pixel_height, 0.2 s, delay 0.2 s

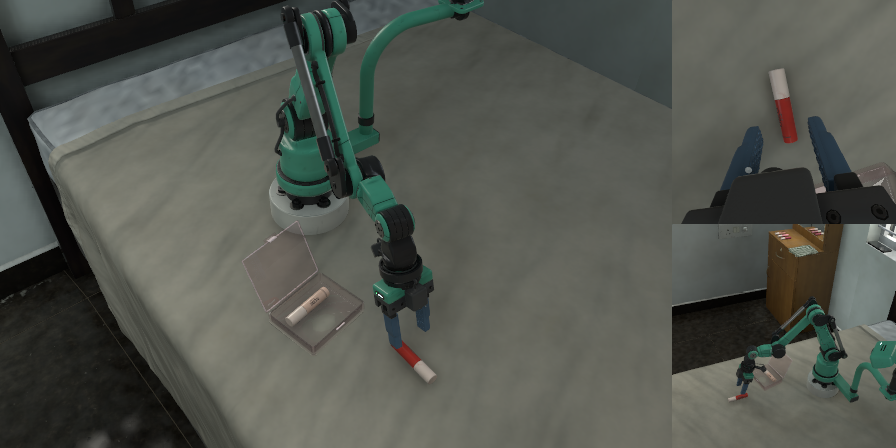R 94 730 543, 15 97 -21, -82 0 -58, 40. Camera 800, -1 69 72, 100 1 0

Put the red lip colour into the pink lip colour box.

R410330069500498500500
